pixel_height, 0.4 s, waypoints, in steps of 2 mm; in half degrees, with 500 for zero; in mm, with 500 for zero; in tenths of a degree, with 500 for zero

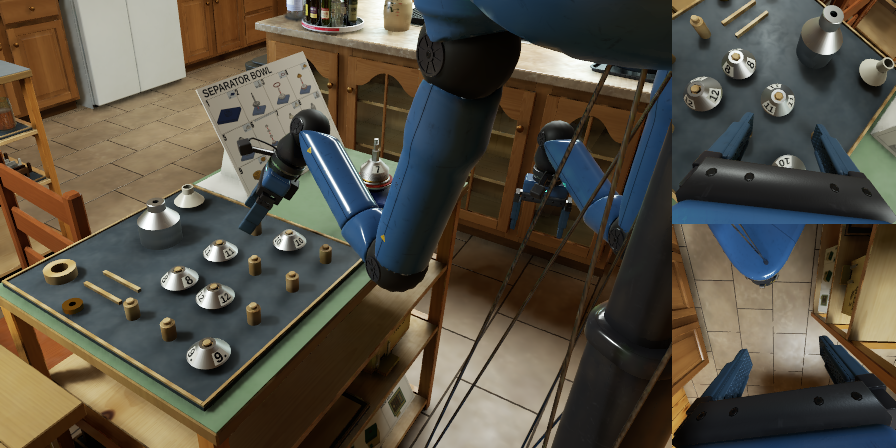R 486 701 1135, 0 100 -2, -93 1 37, 94. L -163 593 992, -55 84 0, 0 -1 100, 82. Base. Camera 1579, 1 53 85, 100 -2 0

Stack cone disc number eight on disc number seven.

L180251480499461501500 B500500500
